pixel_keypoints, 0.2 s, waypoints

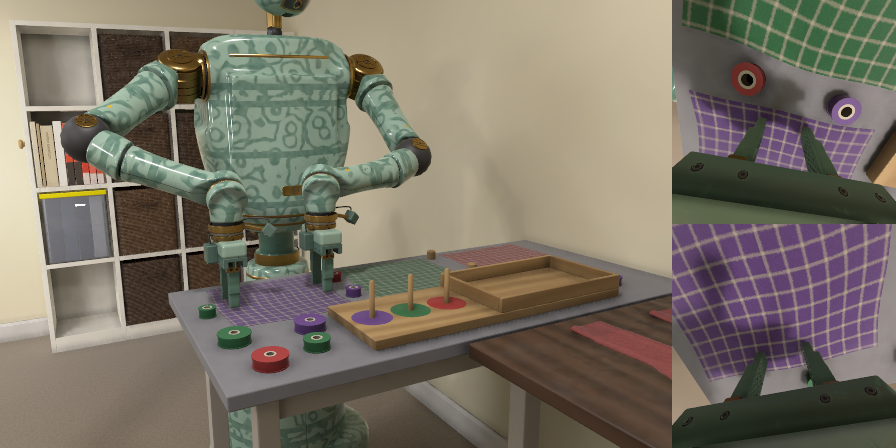R -212 146 1112, 1 98 19, 42 17 -89, 49. L -31 125 1198, 1 98 20, 43 18 -89, 49. Base. Camera 1155, -2 -98 -20

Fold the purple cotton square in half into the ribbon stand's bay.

R391522501390602501399617501 L484506500 B500500500
